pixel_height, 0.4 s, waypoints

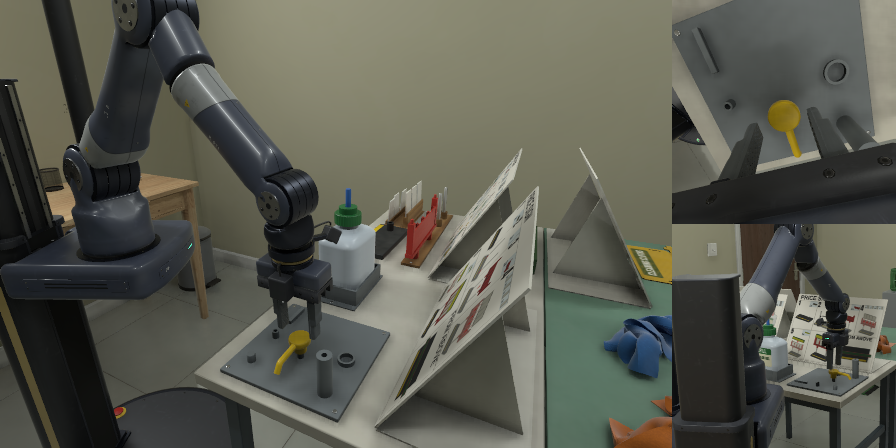R -64 375 519, 3 100 6, 88 0 -47, 51. Camera 450, 0 35 93, 100 0 0

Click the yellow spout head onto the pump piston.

R298337049500499500500
